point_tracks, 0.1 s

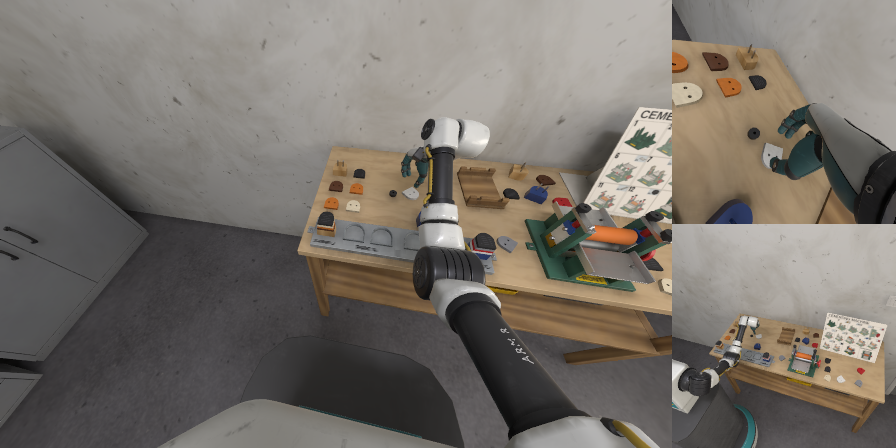R 242 -145 714, 1 60 80, -36 -74 57, 40, tips 15 19 125, 24 74 125, 6 75 125, -10 40 66, -21 40 59. Base. Camera 578, -2 -60 -80
0: (422.1, 144.0, 0.618)
1: (416.2, 183.4, 0.697)
2: (405.8, 171.6, 0.731)
3: (0.015, 0.019, 0.125)
4: (0.024, 0.074, 0.125)
5: (0.006, 0.075, 0.125)
6: (-0.010, 0.040, 0.066)
7: (-0.021, 0.040, 0.059)
base: (0.000, 0.000, 0.000)

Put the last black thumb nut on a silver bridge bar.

0: (413.3, 145.4, 0.628)
1: (409.5, 183.6, 0.708)
2: (397.6, 172.6, 0.740)
4: (0.023, 0.074, 0.125)
6: (-0.010, 0.040, 0.065)
